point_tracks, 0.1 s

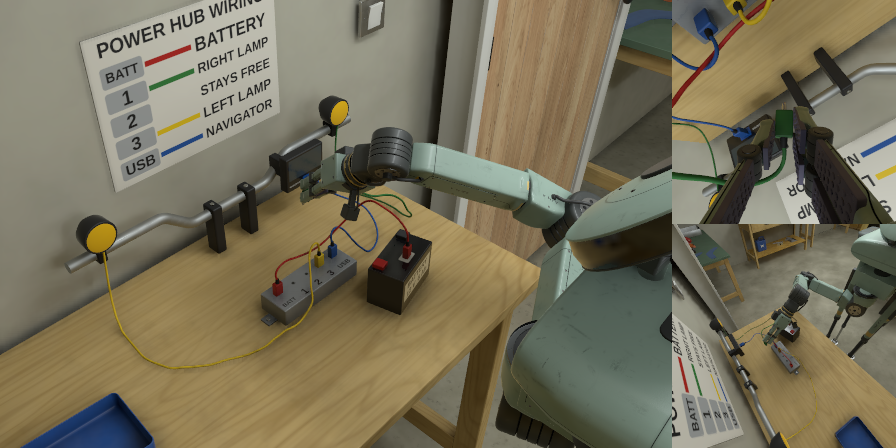R -43 -64 1331, -53 20 82, -85 -12 -52, 17. Camera 1823, 0 -78 -62
0: (347.0, 173.4, 1.232)
1: (321.0, 191.1, 1.341)
2: (304.3, 188.3, 1.322)

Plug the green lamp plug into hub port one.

0: (341.2, 197.4, 1.202)
1: (310.6, 210.6, 1.307)
2: (301.5, 212.2, 1.295)
